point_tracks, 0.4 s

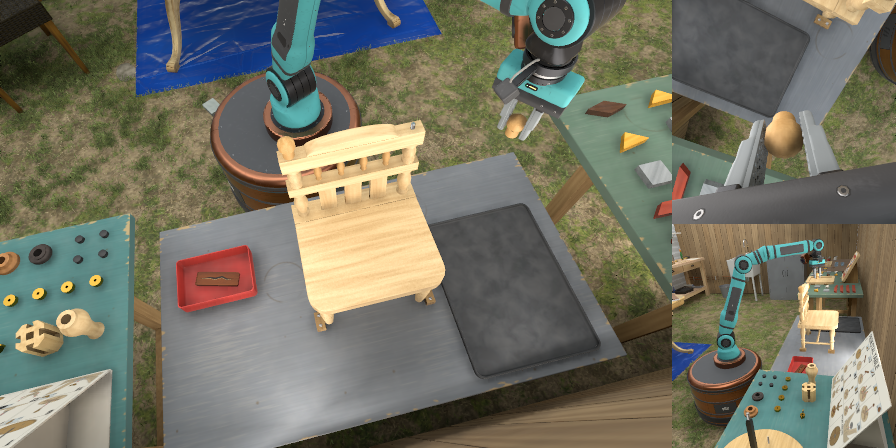R 309 -169 682, 6 46 88, -77 -54 34, 30. Base. Camera 970, -6 -46 -88
0: (541.8, 69.3, 0.576)
1: (527.3, 132.0, 0.674)
2: (500.7, 118.9, 0.691)
base: (0.000, 0.000, 0.000)

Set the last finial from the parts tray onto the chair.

0: (520.7, 53.5, 0.557)
1: (509.7, 116.6, 0.659)
2: (481.0, 110.7, 0.668)
